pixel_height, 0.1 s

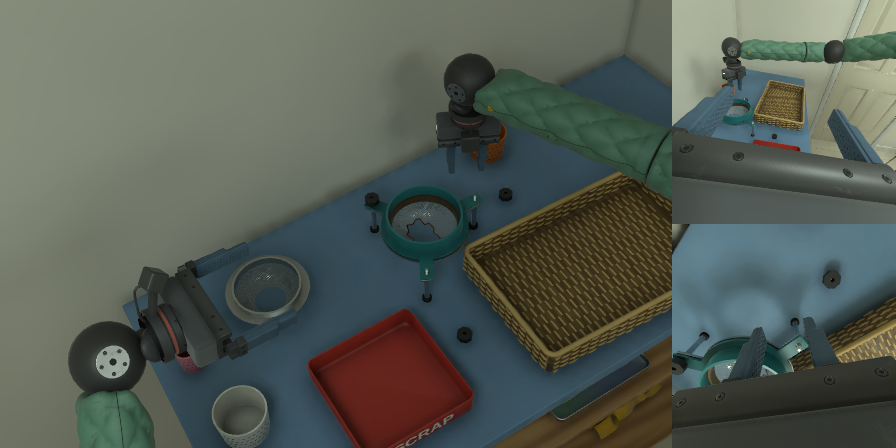R 140 1161 1085, 0 100 -1, 100 0 3, 44. L -171 848 609, 83 13 55, 54 8 -84, 110. Camera 1288, -7 77 64, 100 9 0

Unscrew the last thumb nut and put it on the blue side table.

R441167135500548500500 L261284439500500500500
